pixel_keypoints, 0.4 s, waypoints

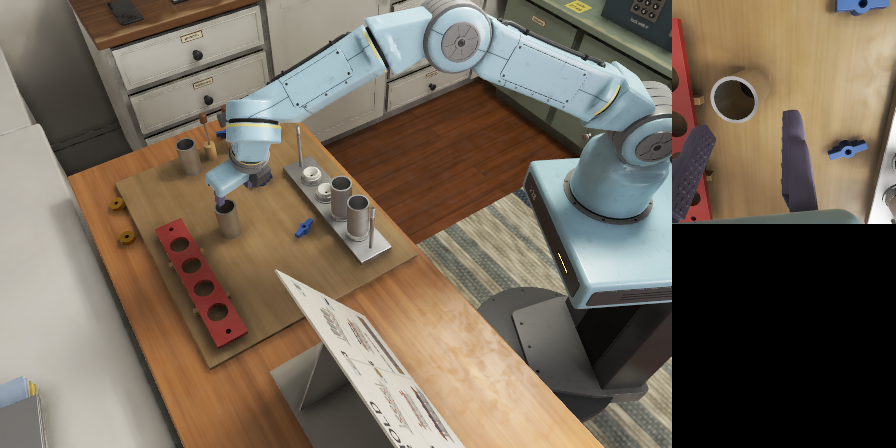R -171 -77 1005, -22 42 88, 71 -55 44, 53. Camera 1703, -2 -65 -76

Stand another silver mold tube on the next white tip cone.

R400401517380467513409436514
